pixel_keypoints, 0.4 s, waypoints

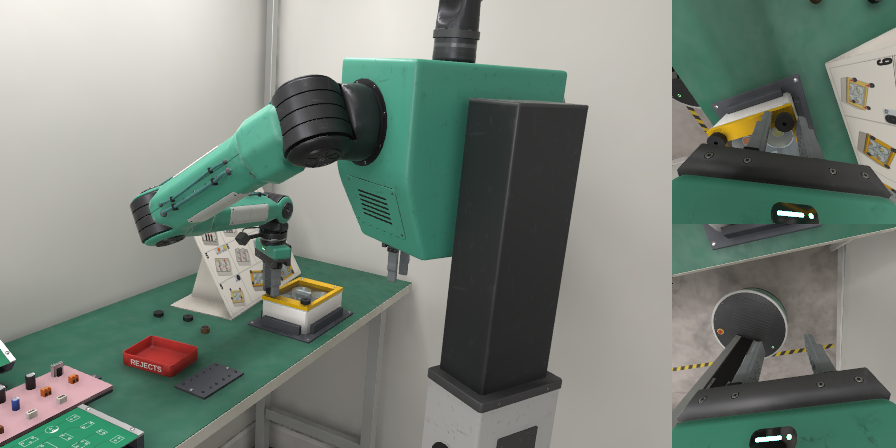R 147 117 1434, -6 97 24, 49 -19 85, 56. L -163 163 1522, -6 97 24, -52 -23 82, 34. Base. Camera 635, 6 -97 -24

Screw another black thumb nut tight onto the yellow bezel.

R565499500554578500567566500 L436526500435593492433597509 B500500500
